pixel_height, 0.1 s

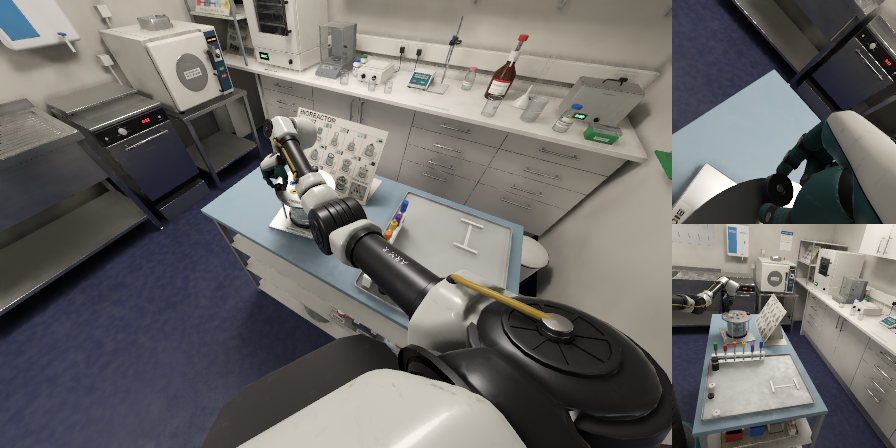R -200 503 590, 0 100 0, -96 0 28, 17, tips 16 24 125, 15 66 126, 7 45 70, -10 42 62, -22 41 56. Base. Head -25 50. Camera 688, 0 77 64, 100 0 0

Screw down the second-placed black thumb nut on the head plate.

R277185185500500500503t497498499i503503499m500500500r500500499l500500500 B500500500 E501500
